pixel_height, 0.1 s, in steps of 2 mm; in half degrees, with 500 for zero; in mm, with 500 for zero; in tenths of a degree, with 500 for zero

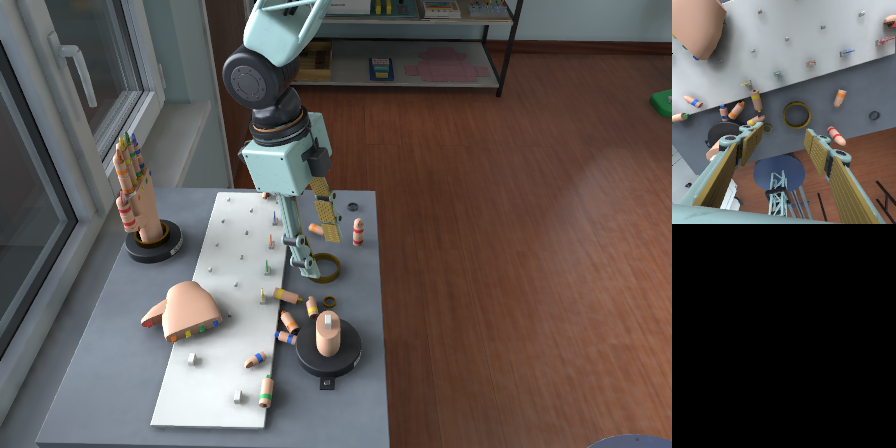R -24 671 672, 23 97 -6, 42 -4 90, 82. Base. Camera 1544, 0 67 74, 100 -1 0

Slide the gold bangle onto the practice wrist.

R321243429506509518500 B500500500
